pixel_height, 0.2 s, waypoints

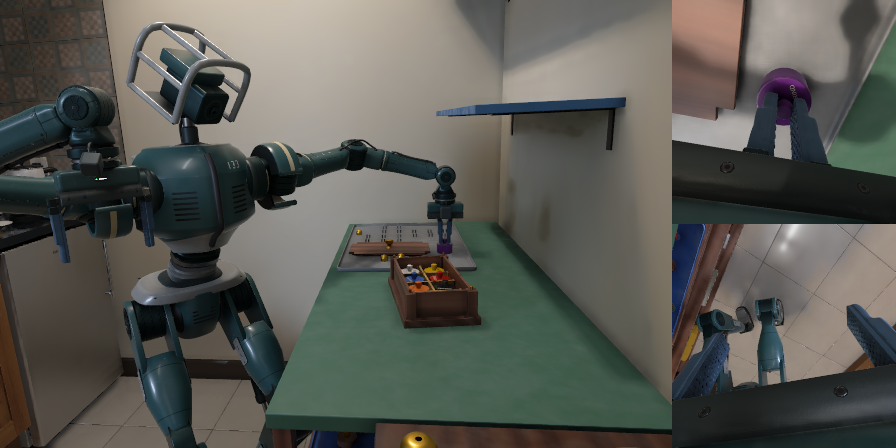R -362 173 691, 0 100 0, -80 0 -61, 110. L 337 394 1459, 0 100 0, 99 0 -12, 14. Base. Camera 443, -1 22 98, 100 5 0

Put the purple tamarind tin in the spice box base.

R108245270 L444234065500500500496
